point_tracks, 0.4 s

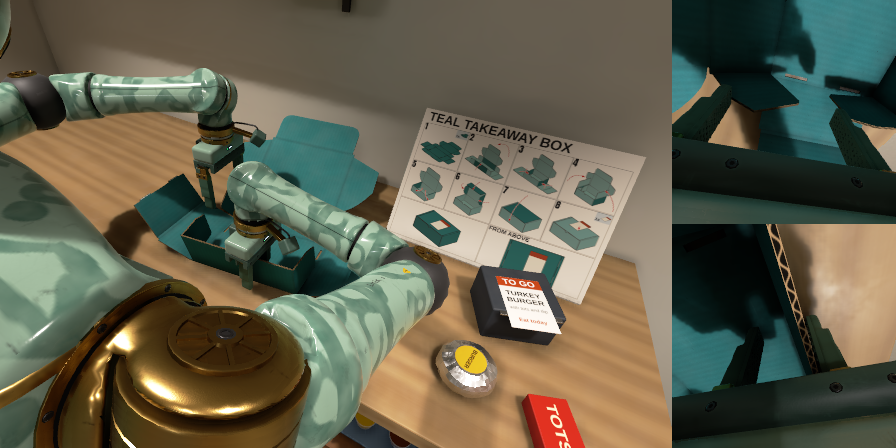R -158 98 700, -12 77 63, -42 54 -73, 45. L -244 -76 784, -7 79 61, -34 56 -76, 101. Base. Camera 523, 6 -80 -60
0: (253.6, 226.5, 0.624)
1: (264.1, 262.7, 0.724)
2: (245.0, 283.6, 0.676)
10: (217.1, 137.9, 0.710)
11: (208.0, 202.7, 0.738)
12: (239.4, 176.0, 0.829)
base: (0.000, 0.000, 0.000)

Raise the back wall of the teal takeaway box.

0: (255.5, 229.4, 0.633)
1: (264.9, 265.6, 0.731)
2: (245.8, 286.2, 0.682)
10: (216.4, 138.2, 0.707)
11: (211.6, 199.4, 0.746)
12: (234.5, 180.6, 0.812)
